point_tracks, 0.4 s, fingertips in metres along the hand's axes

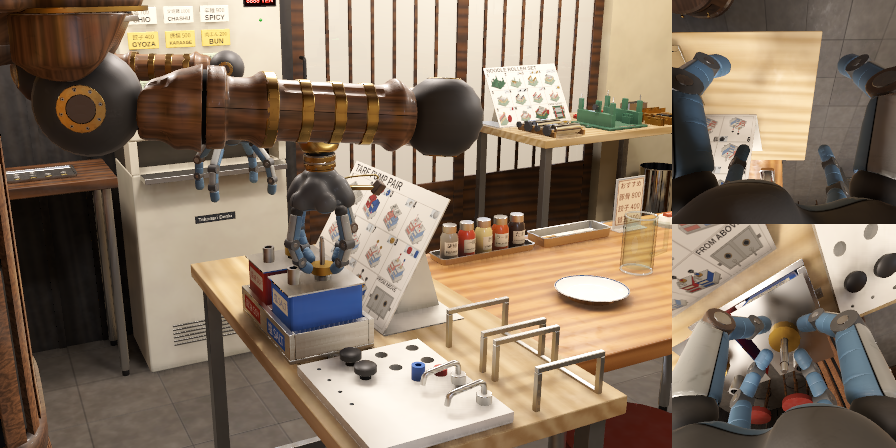R -26 69 1477, 2 96 29, -75 20 -63, 53, tips 0 -37 178, 37 0 179, 0 36 179, -37 0 178. L -246 -94 1872, 3 96 28, -93 -7 35, 176, tips 0 98 179, 97 0 179, 0 -98 179, -98 0 179. Base. Camera 639, -2 -96 -29
0: (319.7, 198.8, 1.442)
1: (335.4, 254.6, 1.500)
2: (306.7, 263.5, 1.454)
3 thumb: (0.000, -0.037, 0.178)
4 index: (0.037, 0.000, 0.179)
5 middle: (0.000, 0.036, 0.179)
6 ring: (-0.037, 0.000, 0.178)
10: (230.7, 135.8, 1.839)
11: (199.2, 182.4, 1.907)
12: (270.3, 186.8, 1.837)
13 thumb: (0.000, 0.098, 0.179)
14 index: (0.097, 0.000, 0.179)
15 middle: (0.000, -0.098, 0.179)
16 ring: (-0.098, 0.000, 0.179)
base: (0.000, 0.000, 0.000)

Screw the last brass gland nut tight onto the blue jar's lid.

0: (320.1, 198.8, 1.441)
1: (323.2, 252.5, 1.512)
2: (319.6, 265.5, 1.441)
3 thumb: (0.000, -0.036, 0.179)
5 middle: (0.001, 0.037, 0.179)
10: (230.7, 135.9, 1.838)
11: (199.1, 182.5, 1.906)
12: (270.3, 186.8, 1.837)
14 index: (0.098, 0.000, 0.179)
15 middle: (0.001, -0.098, 0.179)
16 ring: (-0.098, 0.001, 0.179)
